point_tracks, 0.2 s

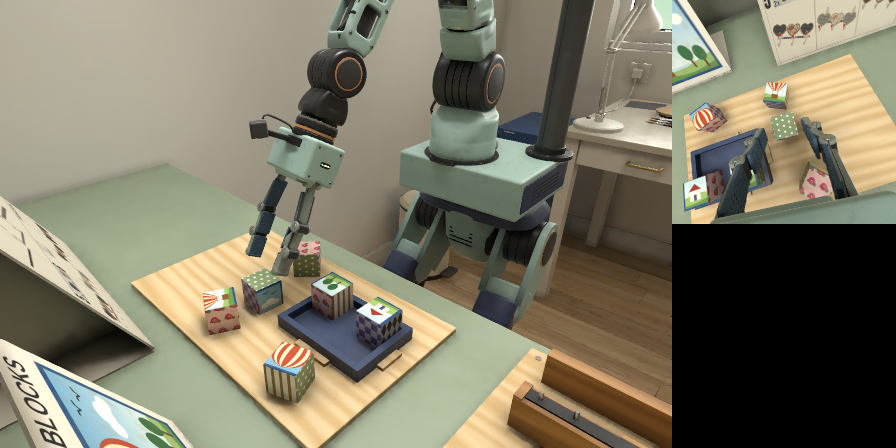R -100 43 703, -36 92 13, -64 -34 69, 61. Base. Camera 453, -2 -89 -46
0: (296.6, 177.0, 0.687)
1: (283.9, 262.3, 0.675)
2: (255.0, 241.6, 0.731)
base: (0.000, 0.000, 0.000)

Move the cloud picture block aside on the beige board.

0: (294.9, 188.3, 0.693)
1: (282.3, 273.1, 0.681)
2: (253.7, 251.7, 0.737)
